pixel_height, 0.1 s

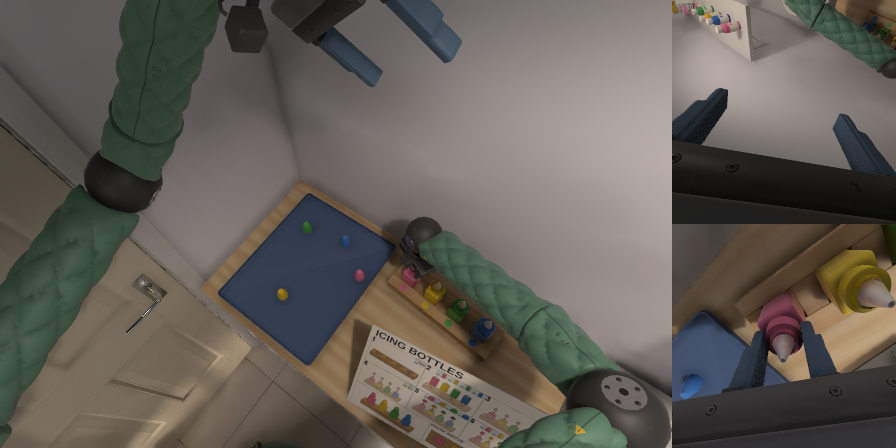R 156 1060 443, 0 100 0, 45 0 -90, 34. L 47 257 323, 72 67 -18, -48 68 55, 110. Base. Camera 1169, -5 87 49, 100 6 0

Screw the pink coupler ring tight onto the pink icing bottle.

R413268108500552500489 L401059912 B500500500
